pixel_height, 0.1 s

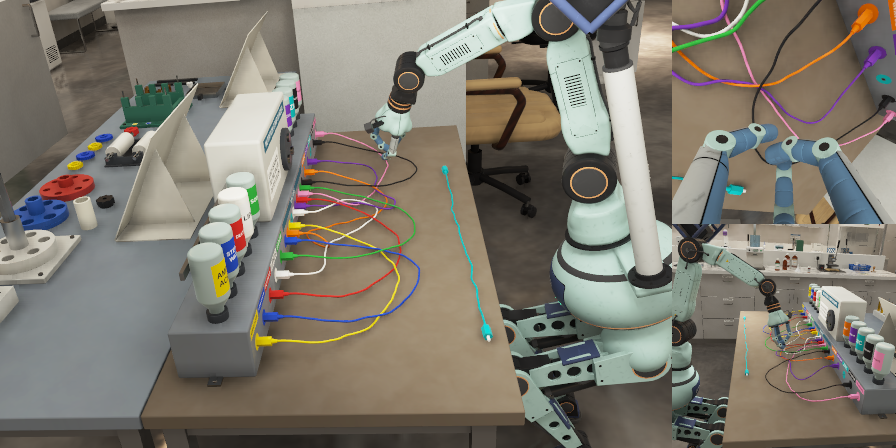R 66 666 1634, -27 90 33, -13 -38 92, 15, tips 0 -16 145, -10 -6 127, -17 10 146. Base. Camera 767, -4 47 88, 100 9 0

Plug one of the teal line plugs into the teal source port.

R390149100500518504502t500499500i500500500m500500500 B500500500
